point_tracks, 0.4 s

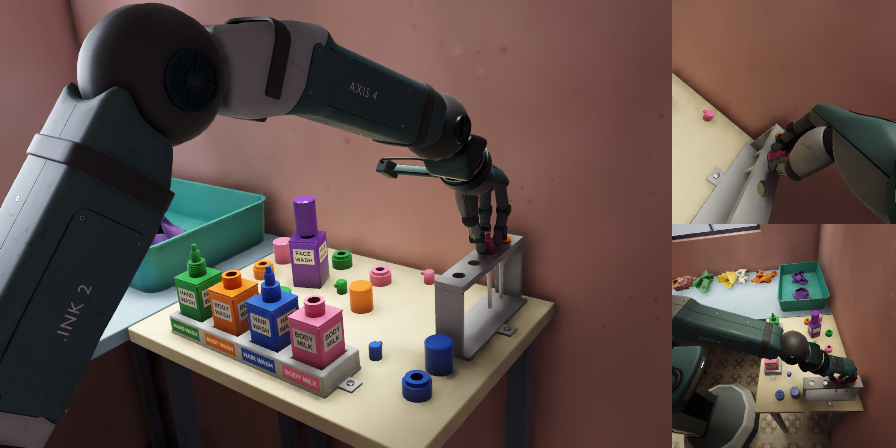R 211 21 872, 19 88 42, 63 -44 64, 9, tips 16 32 124, 24 54 126, 6 57 125. Base. Camera 1269, -7 -93 -35
0: (477.7, 157.8, 0.821)
1: (481.2, 242.6, 0.863)
2: (490.9, 233.1, 0.882)
3: (0.016, 0.032, 0.124)
4: (0.024, 0.054, 0.126)
5: (0.006, 0.057, 0.125)
base: (0.000, 0.000, 0.000)

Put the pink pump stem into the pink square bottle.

0: (477.8, 105.0, 0.797)
1: (482.9, 193.5, 0.841)
2: (489.8, 187.4, 0.854)
3: (0.016, 0.041, 0.122)
4: (0.023, 0.050, 0.123)
5: (0.006, 0.053, 0.123)
